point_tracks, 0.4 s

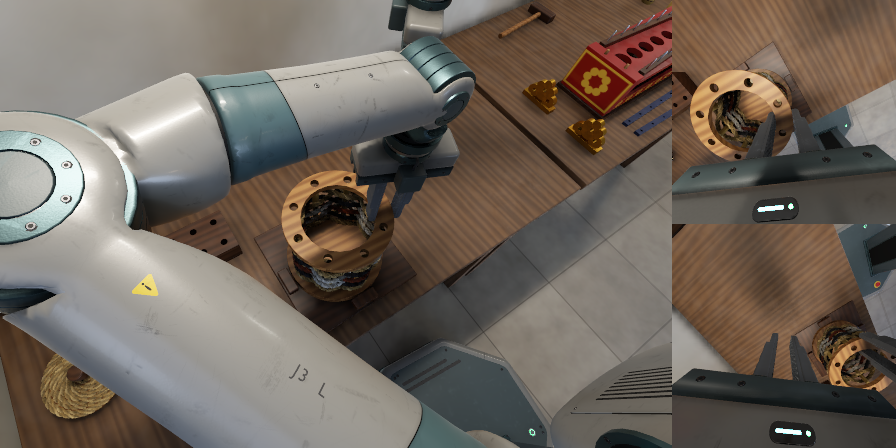R 114 -228 634, -5 45 89, -15 88 -45, 22. L 79 -23 600, -6 46 89, 98 -13 14, 31. Base. Camera 701, 5 -45 -89
0: (417.9, 28.1, 0.527)
1: (401.2, 83.6, 0.643)
2: (399.5, 100.9, 0.624)
10: (398.5, 165.3, 0.494)
11: (397.5, 207.1, 0.603)
12: (367.8, 210.9, 0.597)
base: (0.000, 0.000, 0.000)

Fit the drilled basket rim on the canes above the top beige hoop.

0: (417.8, 28.3, 0.526)
1: (401.0, 83.8, 0.643)
2: (399.4, 101.2, 0.623)
10: (397.5, 171.6, 0.507)
11: (388.3, 211.9, 0.615)
12: (376.7, 213.5, 0.613)
